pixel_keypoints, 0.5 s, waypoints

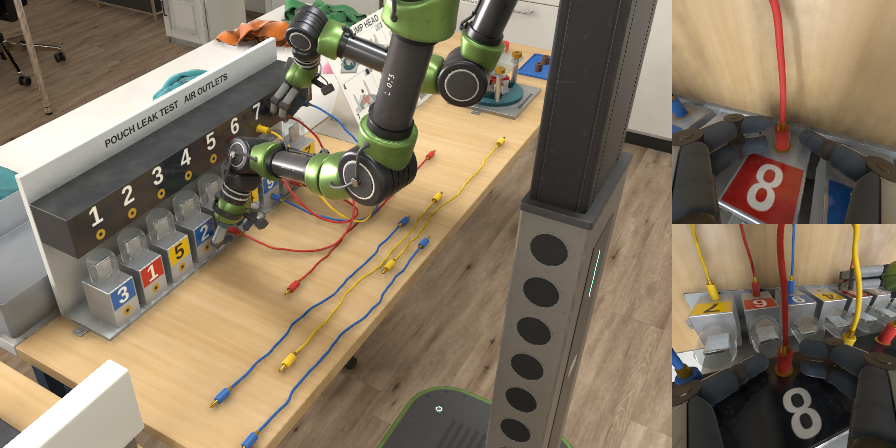R -119 -245 1663, -39 82 43, -41 26 -87, 30, tips 0 -24 130, 12 23 131, -12 23 131. L -222 21 1598, -5 48 87, -58 70 -42, 29, tips 0 23 130, 12 -23 130, -12 -22 130. Base. Camera 971, -2 -81 -58

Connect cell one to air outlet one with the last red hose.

R483250482467320481458323485t500500500i500500500m500499500 L398420434394479437406457438t500500500i500500500m500500500 B500500500
